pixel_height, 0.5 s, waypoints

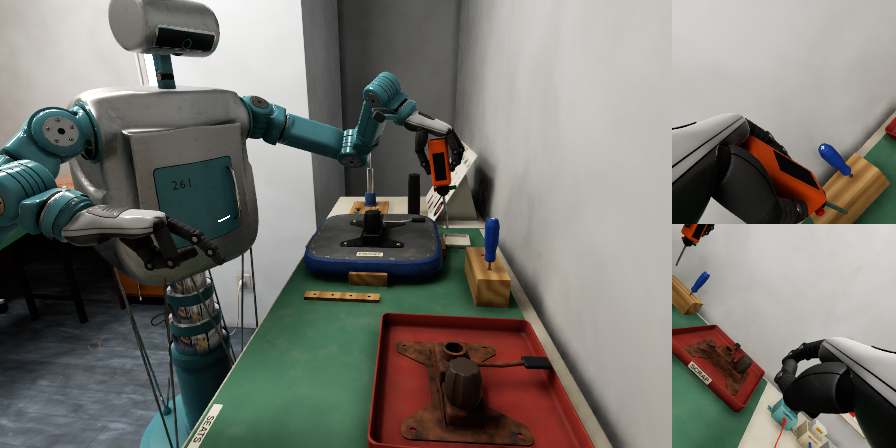R -223 227 466, 42 90 -3, 90 -43 -8, 0, tips 33 78 94, 29 109 121, 5 40 64. L 235 176 903, 17 98 -5, -94 18 29, 36, tips 12 -21 124, 21 -72 126, 5 -73 125. Base. Camera 492, -2 32 95, 100 5 0

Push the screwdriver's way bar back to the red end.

R176281265t500500500i500500500m500500500 L491176288507483515485t504470490i500523493m500507498 B500500500
